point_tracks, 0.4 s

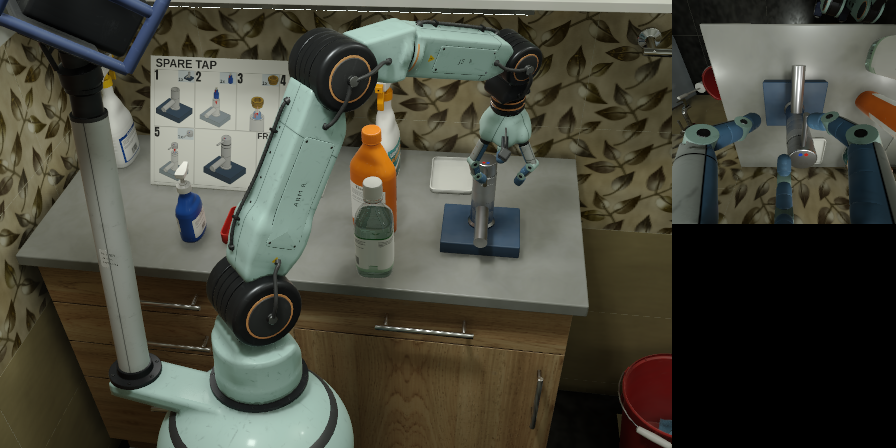R 312 -101 1443, 8 70 71, -76 -42 49, 60, tips 0 -38 147, 33 19 146, -33 19 146. Camera 1069, -6 -77 -64
0: (504.9, 119.1, 1.358)
1: (518.3, 177.9, 1.423)
2: (481.6, 161.7, 1.463)
3: (0.000, -0.038, 0.147)
4: (0.033, 0.019, 0.146)
5: (-0.033, 0.019, 0.146)

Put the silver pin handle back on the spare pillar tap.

0: (518.3, 154.4, 1.331)
1: (531.6, 215.3, 1.389)
2: (492.8, 199.4, 1.430)
3: (0.000, -0.039, 0.146)
4: (0.034, 0.020, 0.146)
